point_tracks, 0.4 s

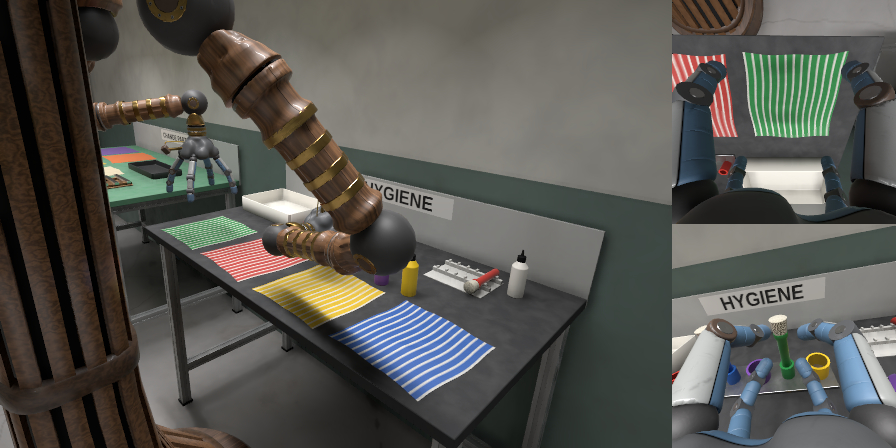R 56 -2 1223, 71 -15 69, 35 92 -17, 59, tips 0 -40 179, 39 0 179, 0 39 179, -39 0 179. L -458 -120 1400, -2 94 33, -100 -3 0, 195, tips 0 110 179, 110 0 179, 0 -110 179, -110 0 179. Base. Camera 529, 2 -94 -33
0: (324.4, 228.7, 1.140)
1: (348.9, 210.3, 1.230)
2: (358.4, 234.7, 1.216)
3: (0.000, -0.040, 0.179)
4: (0.039, 0.000, 0.179)
5: (0.000, 0.039, 0.179)
6: (-0.039, 0.000, 0.179)
10: (197.8, 152.7, 1.360)
11: (169.4, 187.0, 1.400)
12: (232.4, 188.6, 1.399)
13: (0.000, 0.110, 0.179)
14: (0.110, 0.000, 0.179)
15: (0.000, -0.110, 0.179)
16: (-0.110, 0.000, 0.179)
base: (0.000, 0.000, 0.000)

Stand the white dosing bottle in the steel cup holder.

0: (330.1, 211.9, 1.116)
1: (358.1, 198.8, 1.204)
2: (360.4, 226.2, 1.199)
4: (0.041, 0.000, 0.179)
5: (0.000, 0.040, 0.179)
6: (-0.041, 0.000, 0.179)
10: (197.9, 152.7, 1.360)
11: (169.5, 187.0, 1.400)
12: (232.4, 188.7, 1.399)
